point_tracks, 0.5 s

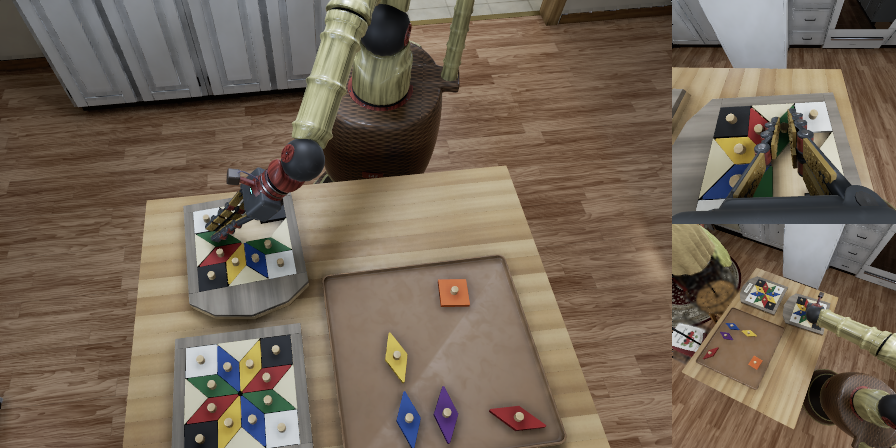R -253 14 1148, -69 49 53, -18 -83 53, 13. Base. Camera 1025, -1 -54 -84
0: (251.6, 201.3, 1.084)
1: (218.5, 236.0, 1.139)
2: (217.5, 223.4, 1.156)
base: (0.000, 0.000, 0.000)

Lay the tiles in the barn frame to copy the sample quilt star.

0: (251.1, 202.0, 1.084)
1: (218.2, 239.0, 1.136)
2: (216.8, 221.7, 1.159)
